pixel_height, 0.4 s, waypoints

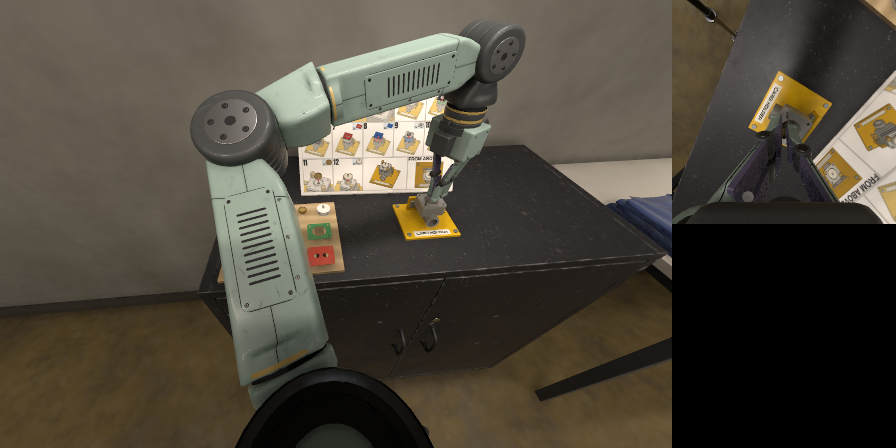R 214 319 420, 0 100 0, -59 1 81, 5. Camera 423, 0 71 71, 100 0 0

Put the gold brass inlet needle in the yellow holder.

R434193095500500500501
